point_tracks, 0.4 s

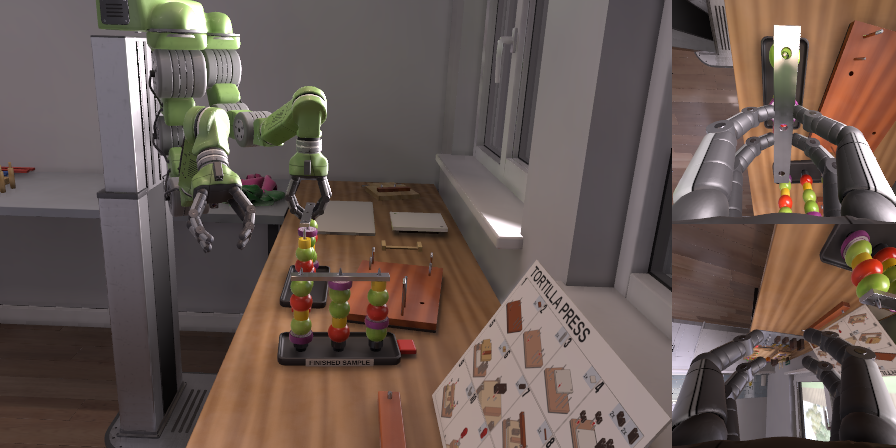R -202 28 1050, 22 88 -41, 94 -8 33, 44, tips 18 -30 147, 18 30 147, -18 30 146, -18 -30 147. L -68 -28 1403, -3 96 29, 100 3 -2, 15, tips 19 15 145, 18 -16 145, -18 -16 145, -18 15 145. Base. Camera 585, 2 -96 -29
0: (214.9, 182.1, 1.100)
1: (206.0, 240.1, 1.040)
2: (241.3, 236.9, 1.061)
3: (0.018, -0.030, 0.147)
4: (0.018, 0.030, 0.147)
5: (-0.018, 0.030, 0.146)
6: (-0.018, -0.030, 0.147)
10: (307.7, 162.6, 1.369)
11: (314.3, 211.5, 1.403)
12: (299.9, 211.1, 1.404)
13: (0.019, 0.015, 0.145)
14: (0.018, -0.016, 0.145)
15: (-0.018, -0.016, 0.145)
16: (-0.018, 0.015, 0.145)
base: (0.000, 0.000, 0.000)

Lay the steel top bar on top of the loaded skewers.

0: (215.1, 182.2, 1.100)
1: (206.0, 240.1, 1.040)
2: (241.5, 237.0, 1.061)
10: (307.5, 165.3, 1.371)
11: (311.2, 214.0, 1.406)
12: (302.9, 213.7, 1.406)
13: (0.019, -0.013, 0.129)
14: (0.018, 0.025, 0.118)
15: (-0.018, 0.025, 0.118)
16: (-0.018, -0.026, 0.119)
